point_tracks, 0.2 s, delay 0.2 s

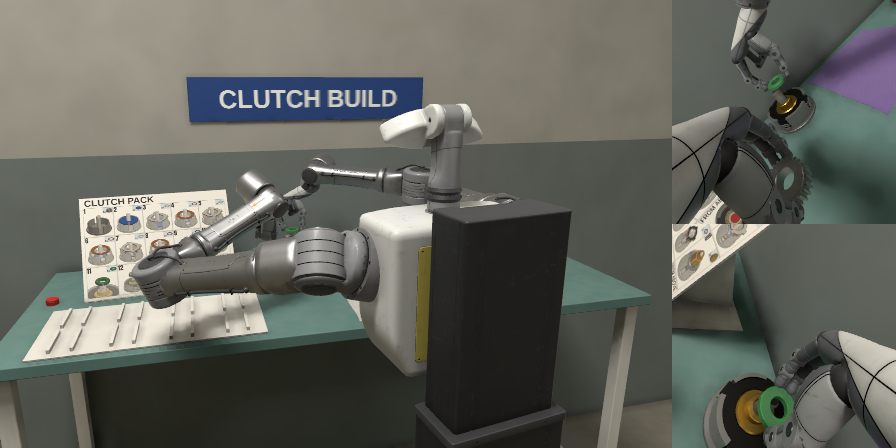R -147 9 1717, 1 96 27, -89 -12 45, 44, tips 13 18 134, 26 77 135, 8 78 136, -11 47 60. L -195 74 1494, -1 96 28, -1 28 -96, 48, tips 13 -18 134, 26 -82 135, 7 -83 135, -11 -47 60. Base. Camera 564, 0 -97 -25
0: (289.3, 190.2, 1.684)
1: (298.7, 226.9, 1.702)
2: (282.4, 224.6, 1.731)
3: (0.013, 0.018, 0.134)
4: (0.026, 0.077, 0.135)
5: (0.008, 0.078, 0.136)
6: (-0.011, 0.047, 0.060)
10: (266.3, 208.3, 1.461)
11: (265.8, 252.5, 1.462)
12: (268.9, 244.8, 1.527)
13: (0.013, -0.018, 0.134)
14: (0.026, -0.082, 0.135)
15: (0.007, -0.083, 0.135)
16: (-0.011, -0.047, 0.060)
base: (0.000, 0.000, 0.000)

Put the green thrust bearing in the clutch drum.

0: (283.5, 192.1, 1.691)
1: (291.1, 228.2, 1.715)
2: (278.5, 226.3, 1.736)
3: (0.012, 0.030, 0.132)
4: (0.025, 0.071, 0.134)
5: (0.008, 0.073, 0.134)
10: (266.3, 208.0, 1.461)
11: (266.1, 251.3, 1.469)
12: (268.6, 245.3, 1.520)
13: (0.010, -0.053, 0.125)
14: (0.024, -0.065, 0.132)
15: (0.007, -0.065, 0.130)
